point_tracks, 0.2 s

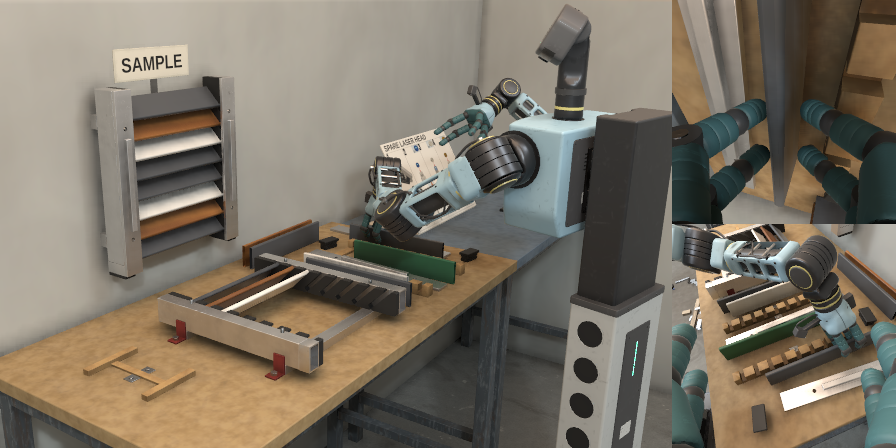R 331 -237 2059, -68 61 -40, -57 -12 81, 112, tips 19 -66 131, 19 66 131, -19 66 131, -19 -66 131. L 114 25 2130, -9 77 64, -55 49 -67, 20, tips 19 18 131, 19 -18 131, -19 -18 131, -19 18 131. Base. Camera 694, 1 -96 -29
0: (483.3, 111.8, 2.106)
1: (474.0, 136.9, 2.006)
2: (439.9, 135.6, 2.112)
3: (0.019, -0.066, 0.131)
4: (0.019, 0.066, 0.131)
5: (-0.019, 0.066, 0.131)
6: (-0.019, -0.066, 0.131)
10: (381.0, 198.4, 2.053)
11: (371.8, 235.5, 2.116)
12: (379.1, 228.3, 2.143)
13: (0.019, 0.018, 0.131)
14: (0.019, -0.018, 0.131)
15: (-0.019, -0.018, 0.131)
16: (-0.019, 0.018, 0.131)
base: (0.000, 0.000, 0.000)

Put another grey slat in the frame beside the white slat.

0: (483.3, 111.8, 2.106)
1: (474.0, 136.9, 2.005)
2: (439.9, 135.5, 2.112)
10: (380.9, 198.6, 2.053)
11: (372.4, 235.0, 2.119)
12: (378.3, 229.2, 2.141)
13: (0.019, 0.014, 0.131)
14: (0.019, -0.013, 0.131)
15: (-0.019, -0.013, 0.131)
16: (-0.019, 0.014, 0.131)
